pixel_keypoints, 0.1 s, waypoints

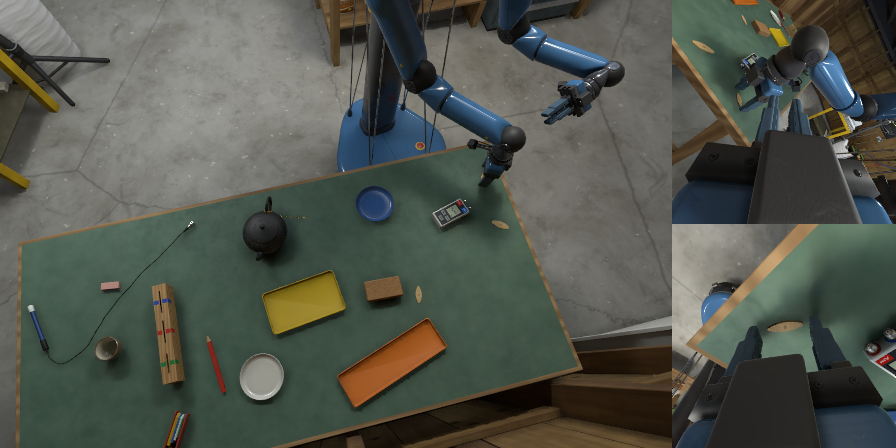R 496 -165 1396, 0 33 94, -28 91 -32, 62. L 635 -319 1251, -82 58 0, -52 -74 -41, 16. Base. Camera 1286, 0 -33 -94

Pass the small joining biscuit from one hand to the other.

R659401505649411504644442505 L743305499708332500712347500 B500500500
